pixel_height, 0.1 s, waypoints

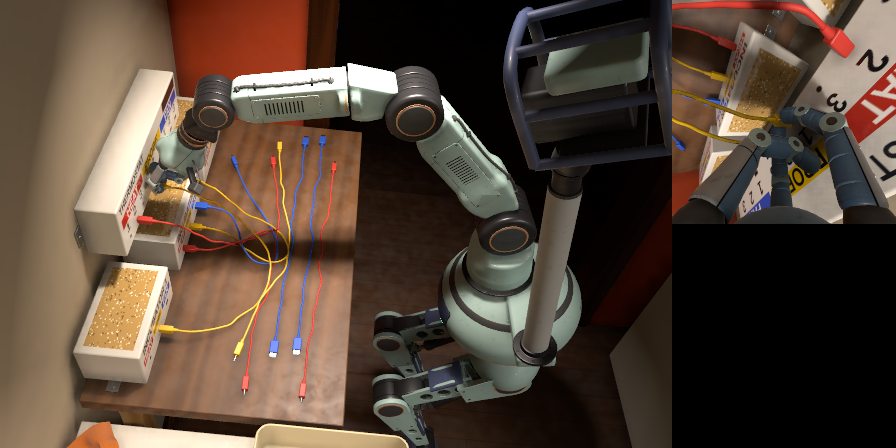R -284 930 916, -49 87 3, -87 -49 7, 18, tips 0 28 101, 11 -3 141, -11 -2 141. Base. Camera 1129, 5 74 67, 100 -7 0

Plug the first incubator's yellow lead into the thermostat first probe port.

R159183197500501501513t500500501i510506499m490506499 B500500500
